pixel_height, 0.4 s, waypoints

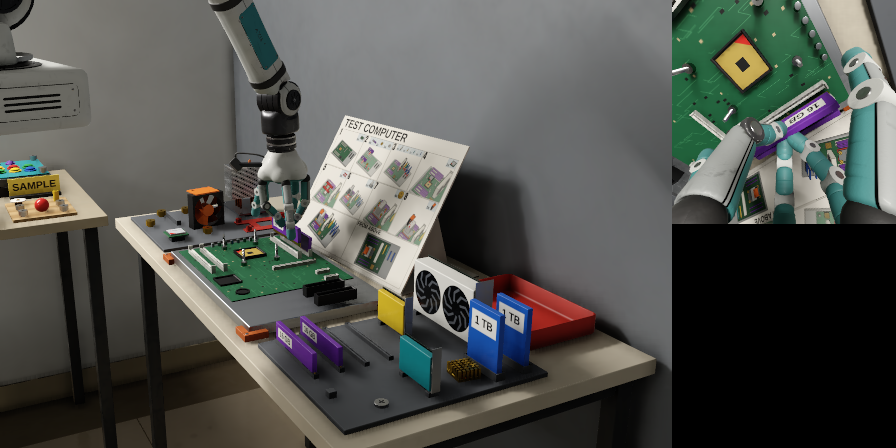R -104 470 1570, 3 100 2, 88 -4 47, 3, tips 0 -8 146, 89 -29 145, 6 9 146, -6 9 146, -90 -29 145. Base. Camera 555, 0 29 96, 100 0 0

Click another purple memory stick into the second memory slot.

R285219085500500500530t500535467i500500500m482472471r519470471l500500500 B500500500
